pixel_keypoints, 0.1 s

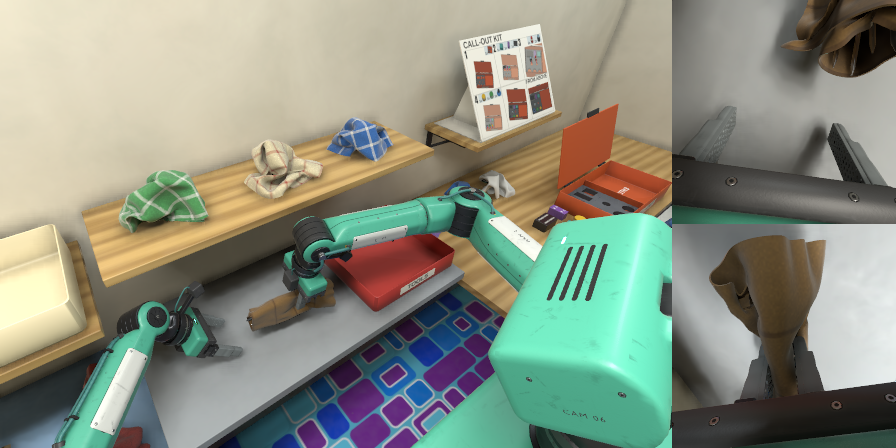R -91 179 880, -22 71 67, 55 66 -52, 19. L -256 263 870, 54 35 76, 60 48 -64, 90. Base. Camera 1605, -1 -79 -61

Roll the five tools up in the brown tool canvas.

R472556495460598493467612497 L347656500 B500500500
